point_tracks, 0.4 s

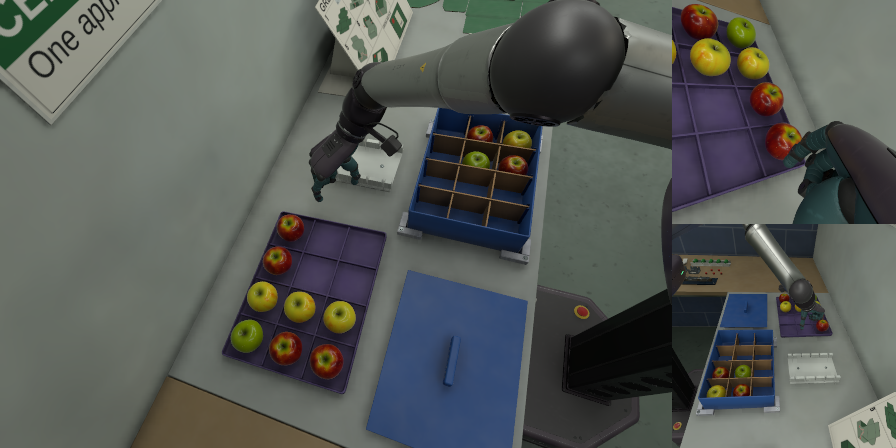R 2 -76 793, 13 48 87, -89 45 -11, 47, tips 15 5 124, 15 89 125, 6 44 74, -10 41 66, -22 40 59. Base. Camera 770, -13 -48 -87
0: (327.4, 151.7, 0.689)
1: (349.5, 181.0, 0.797)
2: (322.0, 194.5, 0.790)
3: (0.015, 0.005, 0.124)
4: (0.015, 0.089, 0.125)
5: (0.006, 0.044, 0.074)
6: (-0.010, 0.041, 0.066)
7: (-0.022, 0.040, 0.059)
base: (0.000, 0.000, 0.000)

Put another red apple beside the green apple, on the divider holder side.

0: (274.0, 176.2, 0.694)
1: (302.4, 202.6, 0.802)
2: (274.6, 215.9, 0.794)
3: (0.015, 0.004, 0.124)
6: (-0.010, 0.041, 0.065)
7: (-0.021, 0.039, 0.059)
